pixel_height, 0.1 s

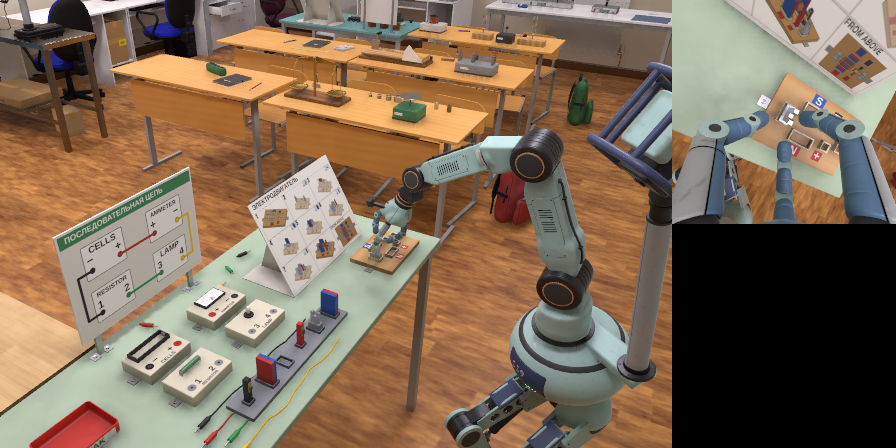R 146 939 1526, -37 91 21, 47 -1 88, 40, tips 0 -28 146, 24 14 147, -24 14 147. Base. Camera 1054, 0 51 86, 100 -1 0

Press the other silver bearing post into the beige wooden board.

R375239130500500500499t500500500i500500500m500500500 B500500500
